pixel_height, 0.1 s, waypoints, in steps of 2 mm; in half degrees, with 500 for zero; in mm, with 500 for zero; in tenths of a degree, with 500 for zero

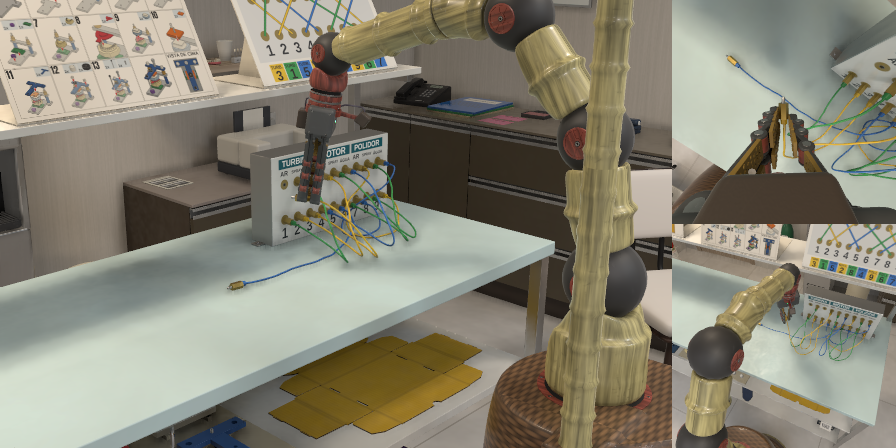R -50 484 1725, -16 99 1, 10 1 99, 13. Base. Camera 1467, 0 30 95, 100 0 0

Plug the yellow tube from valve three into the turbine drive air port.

R309185495500512500487 B500499500
